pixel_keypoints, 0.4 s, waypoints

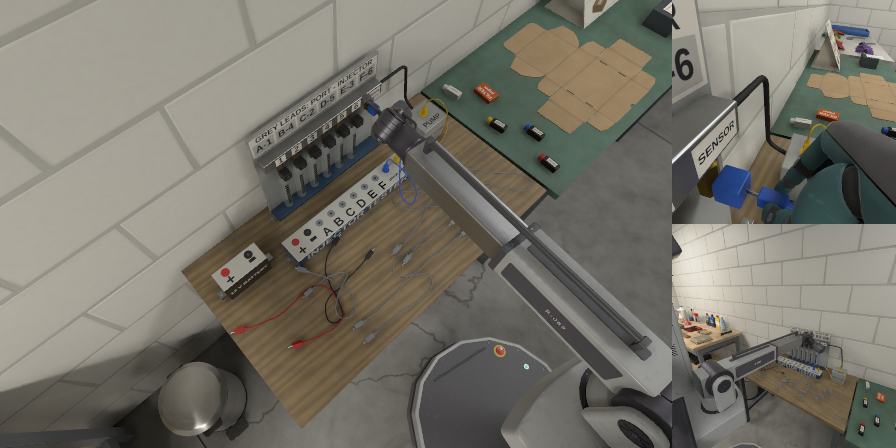R 144 -315 1192, -32 0 95, 78 -57 26, 0, tips 17 37 122, 16 62 122, 7 33 70, -8 28 64, -17 31 56. Base. Camera 1949, -2 -43 -90

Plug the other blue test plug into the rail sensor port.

R564322502542343501550336503t500509497i501493499m500500500r500500499l501500500 B500500500
